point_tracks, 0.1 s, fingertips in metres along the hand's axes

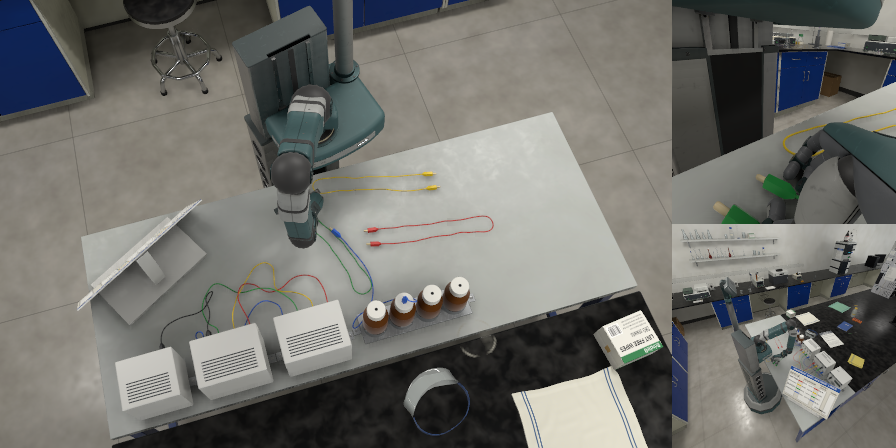R -105 -65 2166, -40 -4 92, 69 -67 27, 13, tips 18 27 106, 18 67 107, 6 43 74. Base. Camera 1943, -3 -41 -91
0: (315.4, 202.6, 2.056)
1: (297.2, 205.6, 2.162)
2: (304.8, 198.5, 2.171)
3 thumb: (0.018, 0.027, 0.106)
4 index: (0.018, 0.067, 0.107)
5 middle: (0.006, 0.043, 0.074)
base: (0.000, 0.000, 0.000)

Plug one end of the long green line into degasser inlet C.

0: (315.4, 203.0, 2.059)
1: (298.0, 205.4, 2.166)
2: (304.1, 199.7, 2.173)
3 thumb: (0.017, 0.032, 0.106)
4 index: (0.017, 0.062, 0.108)
5 middle: (0.006, 0.044, 0.075)
